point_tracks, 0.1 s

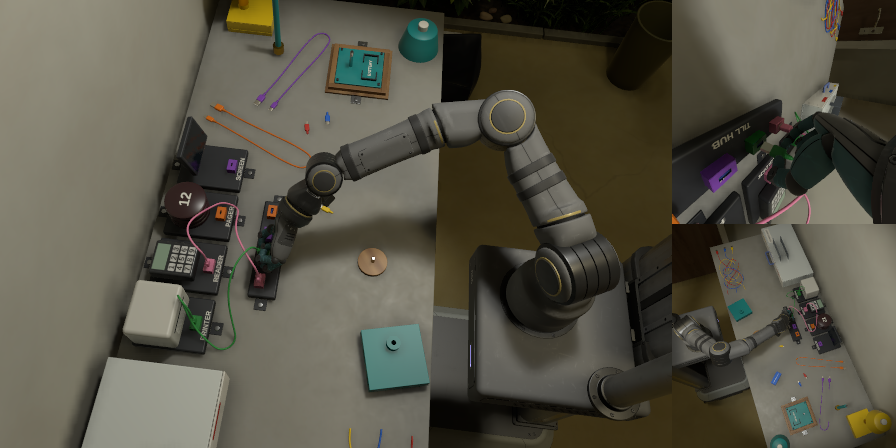R -151 54 1072, -74 19 65, -1 96 -29, 5, tips 15 26 91, 16 50 92, 6 38 52. Base. Camera 1047, 4 -44 -90
0: (299.4, 240.3, 0.994)
1: (256.2, 244.7, 1.076)
2: (255.5, 257.4, 1.069)
3: (0.015, 0.026, 0.091)
4: (0.016, 0.050, 0.092)
5: (0.006, 0.038, 0.052)
base: (0.000, 0.000, 0.000)

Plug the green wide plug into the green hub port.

0: (299.5, 240.7, 0.995)
1: (256.4, 246.2, 1.076)
2: (255.7, 256.3, 1.070)
3: (0.016, 0.036, 0.087)
4: (0.017, 0.041, 0.087)
